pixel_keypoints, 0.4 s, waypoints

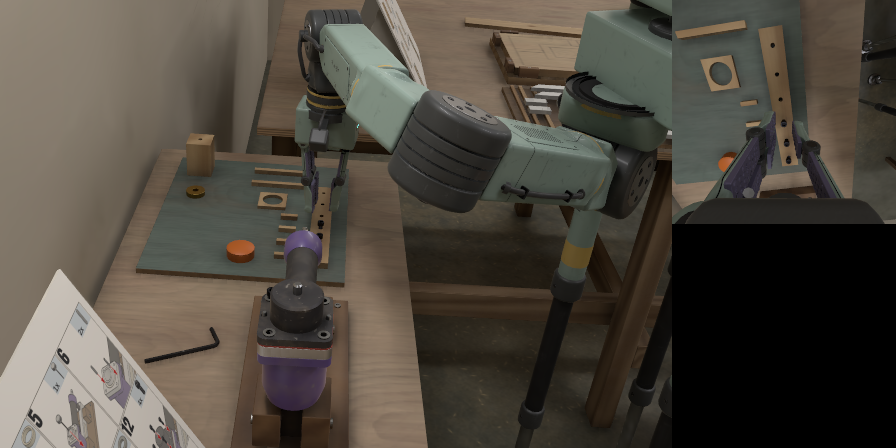R -19 -40 1206, -6 85 52, 98 14 -11, 21. Camera 666, 6 -85 -52

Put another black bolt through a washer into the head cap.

R490376513472480512498486512
